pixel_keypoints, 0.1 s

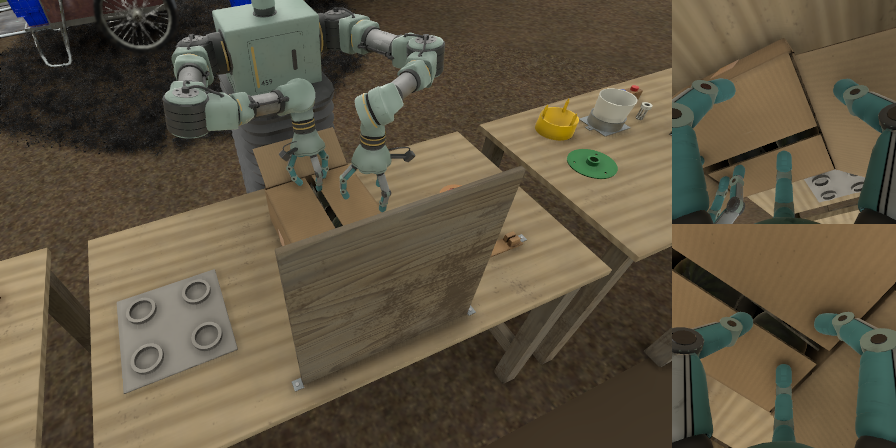R -64 -124 1166, 13 83 55, -39 -47 79, 65, tips 0 -41 147, 34 21 147, -35 20 147. L 86 -77 1056, 1 73 68, 50 59 -63, 100, tips 0 58 147, 50 -29 147, -51 -29 146. Base. Camera 921, -2 -68 -73

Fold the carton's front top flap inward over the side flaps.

R470375501482444497471425503t500500500i503501501m496503501 L555400445559485438534445447t500500500i500500500m500499500 B500500500
